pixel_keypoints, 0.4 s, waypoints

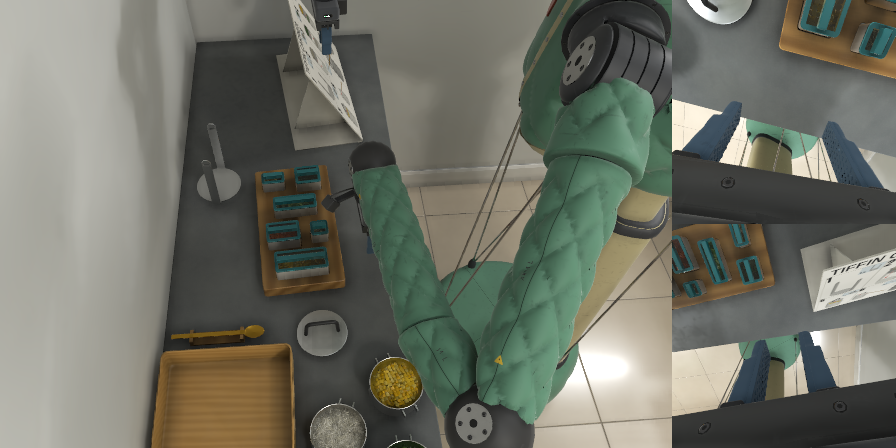R -23 -394 1300, 1 59 81, -14 -80 58, 30. L 68 15 1261, 1 59 81, -14 -80 59, 80. Base. Camera 2017, -1 -59 -81

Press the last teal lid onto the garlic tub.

done
